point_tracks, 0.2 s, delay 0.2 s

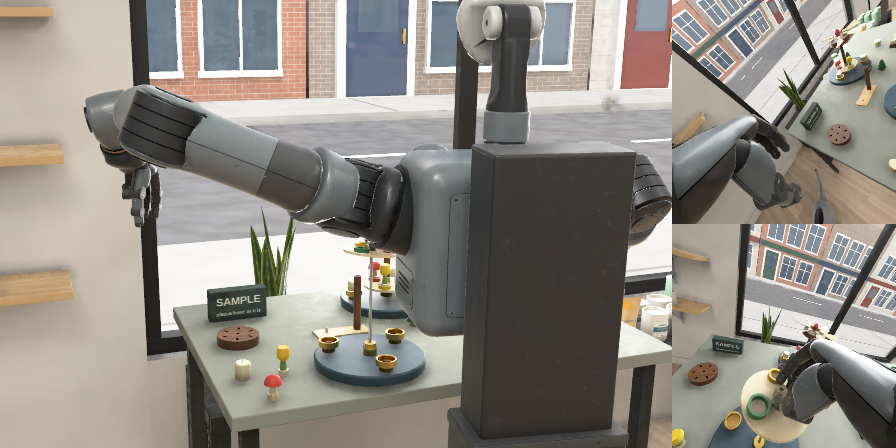R 72 32 1616, -38 87 32, 0 -35 94, 9, tips 17 34 123, 25 62 123, 6 58 124, -14 43 56. L -350 -18 1560, 0 97 24, -10 24 -97, 48, tips 17 -15 124, 26 -79 125, 6 -79 125, -13 -40 67. Base. Camera 670, 1 -97 -24
0: (398.4, 183.7, 1.577)
1: (373.3, 242.5, 1.602)
2: (372.7, 236.9, 1.629)
3: (0.017, 0.034, 0.123)
4: (0.025, 0.062, 0.123)
5: (0.006, 0.058, 0.124)
6: (-0.014, 0.043, 0.056)
10: (140.3, 148.0, 1.530)
11: (137.7, 217.3, 1.527)
12: (149.3, 208.8, 1.592)
13: (0.017, -0.015, 0.124)
14: (0.026, -0.079, 0.125)
15: (0.006, -0.079, 0.125)
16: (-0.013, -0.040, 0.067)
base: (0.000, 0.000, 0.000)

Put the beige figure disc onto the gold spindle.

0: (397.8, 188.7, 1.580)
1: (372.8, 246.4, 1.609)
2: (372.4, 242.5, 1.628)
3: (0.017, 0.041, 0.120)
4: (0.025, 0.060, 0.123)
5: (0.006, 0.051, 0.121)
6: (-0.013, 0.042, 0.057)
10: (139.5, 147.4, 1.529)
11: (136.9, 216.9, 1.526)
12: (148.6, 208.3, 1.591)
14: (0.027, -0.079, 0.125)
15: (0.006, -0.080, 0.125)
16: (-0.013, -0.040, 0.066)
